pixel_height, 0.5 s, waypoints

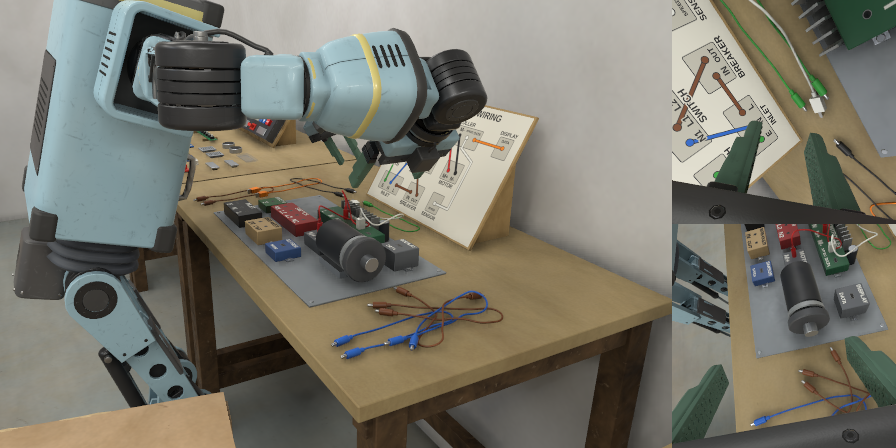R 78 264 915, -32 72 62, 89 1 46, 100. L 30 377 1467, 47 87 17, -85 39 35, 38. Base. Camera 518, 0 35 94, 100 0 0

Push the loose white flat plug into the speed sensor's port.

R387173255 L348165106454444533500
